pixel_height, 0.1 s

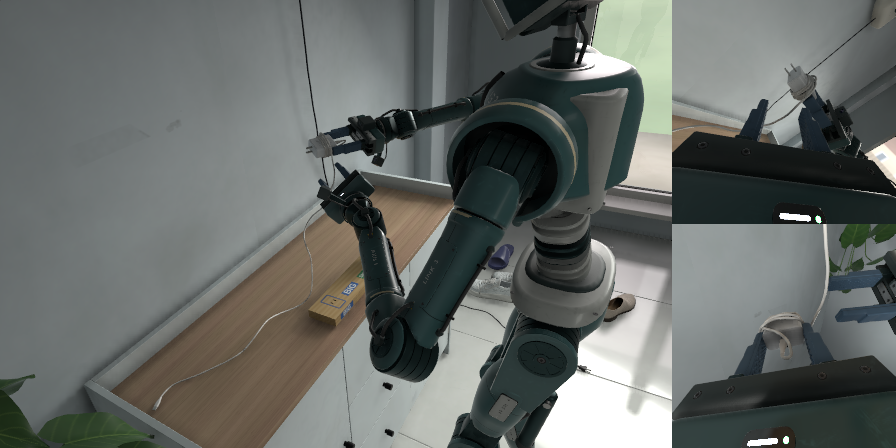R -45 417 1112, -90 0 -44, 43 29 -86, 50. L -47 464 1023, -36 -14 92, 76 -62 20, 44. Base. Camera 809, -4 50 86, 100 8 0

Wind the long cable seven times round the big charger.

R330143392500500500490 L325171357528507459500
